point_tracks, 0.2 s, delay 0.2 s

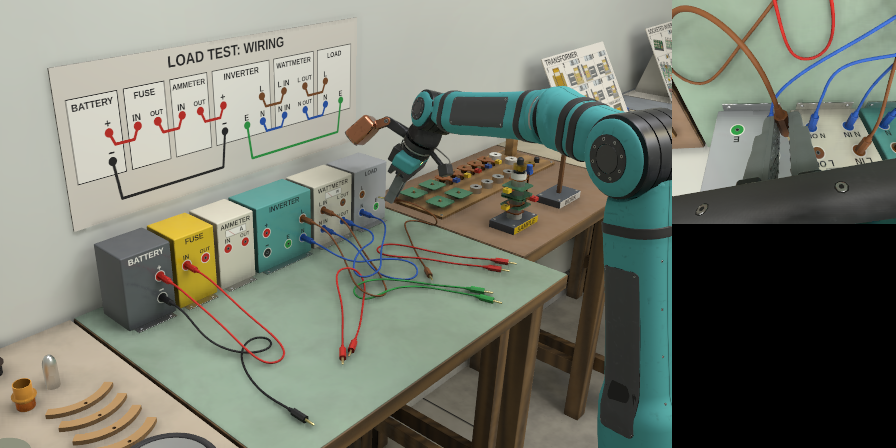R 127 -64 1651, -36 76 54, -46 36 -81, 11. Camera 742, 0 -91 -42
0: (413.9, 151.4, 1.586)
1: (394.2, 192.3, 1.664)
2: (388.7, 196.8, 1.639)

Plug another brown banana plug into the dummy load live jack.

0: (392.9, 155.3, 1.620)
1: (377.2, 193.7, 1.704)
2: (371.5, 196.1, 1.691)
